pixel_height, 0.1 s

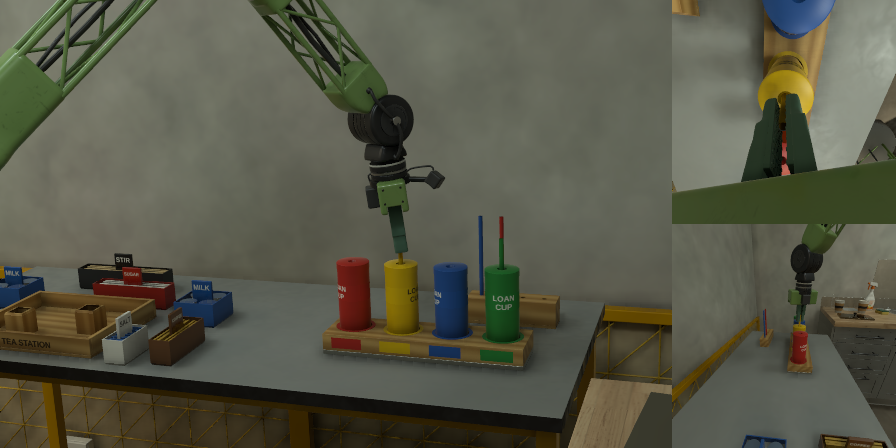R 92 496 1759, 12 99 0, -1 0 -100, 7. Base. Camera 675, -1 24 97, 100 5 0

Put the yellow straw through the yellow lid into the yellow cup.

R401253179500500500513 B500500500
